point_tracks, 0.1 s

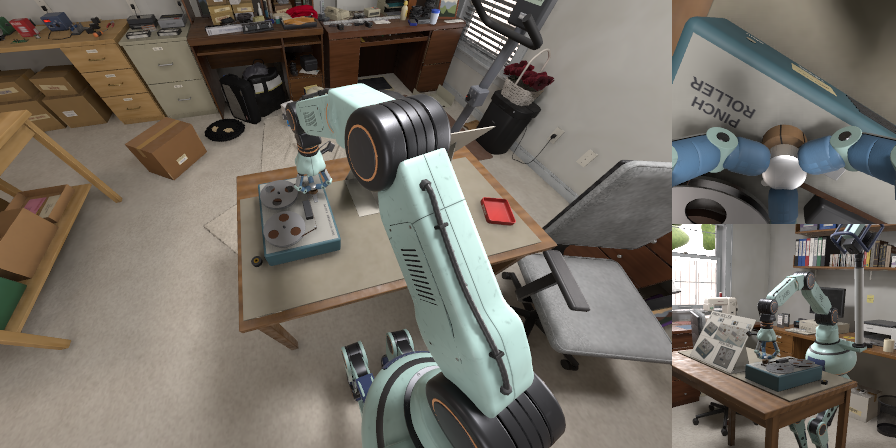R -79 -125 762, -1 57 82, 28 79 -54, 20, tips 0 -18 131, 16 9 132, -15 8 132. Base. Camera 665, 0 -57 -82
0: (308.6, 157.8, 0.663)
1: (310.5, 182.2, 0.772)
2: (313.1, 190.4, 0.751)
3: (0.000, -0.018, 0.131)
4: (0.016, 0.009, 0.132)
5: (-0.015, 0.008, 0.132)
base: (0.000, 0.000, 0.000)

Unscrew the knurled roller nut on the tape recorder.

0: (308.5, 157.4, 0.661)
1: (310.9, 183.4, 0.767)
2: (312.5, 188.5, 0.754)
3: (0.000, -0.013, 0.129)
4: (0.009, 0.003, 0.127)
5: (-0.008, 0.005, 0.127)
